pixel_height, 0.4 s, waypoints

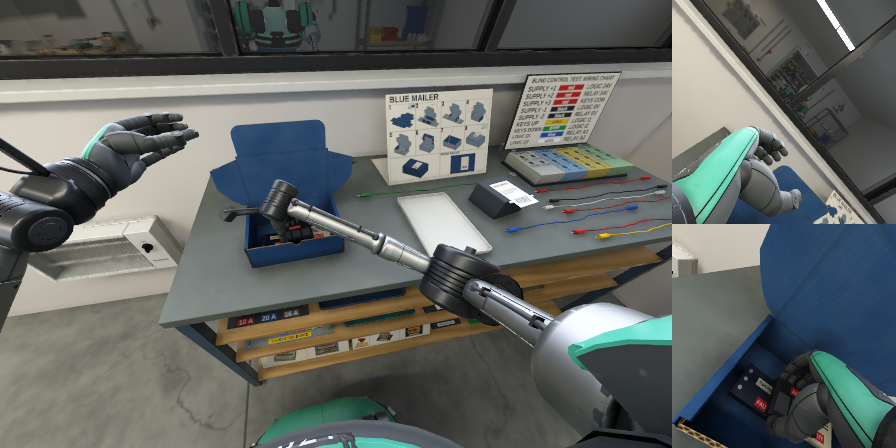R -135 463 414, 1 100 0, -22 1 98, 51, tips 14 13 124, 21 78 125, 4 79 125, -13 81 121, -27 75 109. L -252 157 372, 75 1 66, 66 0 -75, 50, tips 15 -15 125, 21 -80 125, 4 -80 125, -12 -80 122, -27 -82 109. Base. Head -12 41. Camera 497, 1 72 70, 100 -2 0

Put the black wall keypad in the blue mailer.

R284232034500500500505t500497500i500503500m500503500r500503500l500503500 L181127339500501500500t500500500m500500500r500500500l500499500 B500501500 E503500
